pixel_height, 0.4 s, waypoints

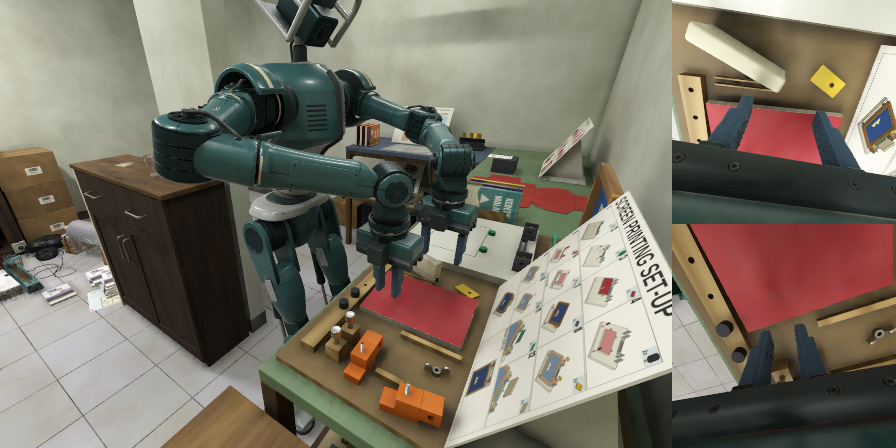R 96 356 485, 6 100 7, 76 0 -65, 24. L 229 347 593, 3 100 4, 76 0 -65, 64. Base. Camera 450, 0 42 91, 100 1 0

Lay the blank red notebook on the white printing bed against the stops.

R388304067499487500500 L434264077500487500500 B500500500
